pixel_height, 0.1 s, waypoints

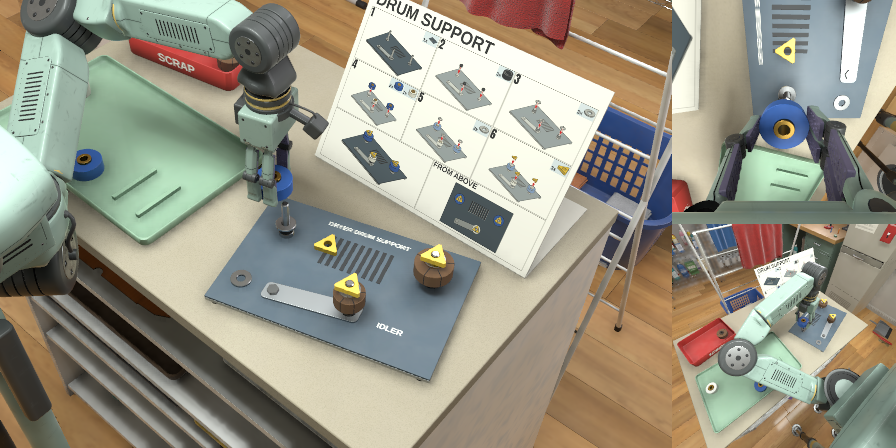R -90 862 900, -1 100 0, -41 0 -91, 56. Base. Camera 980, 0 73 68, 100 0 0

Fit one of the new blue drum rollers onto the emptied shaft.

R282189105500500499491 B501500500
